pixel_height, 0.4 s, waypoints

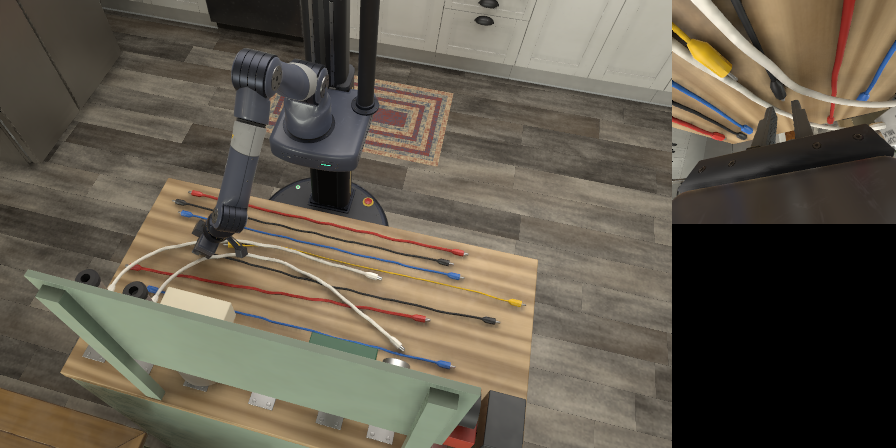R -382 1247 737, -53 84 14, -25 0 -97, 24. Base. Camera 1288, -1 84 54, 100 1 0

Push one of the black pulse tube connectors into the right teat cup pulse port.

R200250015500500500500 B500500500
